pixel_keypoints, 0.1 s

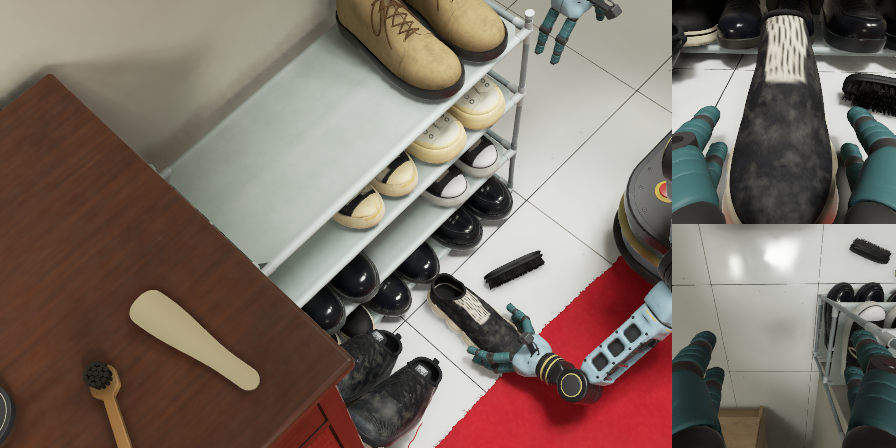R 441 -363 1621, 14 45 88, -71 66 -23, 112, tips 19 -66 131, 19 66 131, -19 66 131, -19 -66 131. L 333 231 1799, -60 -36 71, 69 -68 25, 108, tips 19 62 131, 19 -63 131, -19 -62 131, -19 63 131. Camera 1769, -13 -45 -88

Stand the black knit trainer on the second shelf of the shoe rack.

R738148500754180500709244500 L701703500676633499638694500t500495500i500504500m500504500r500496500
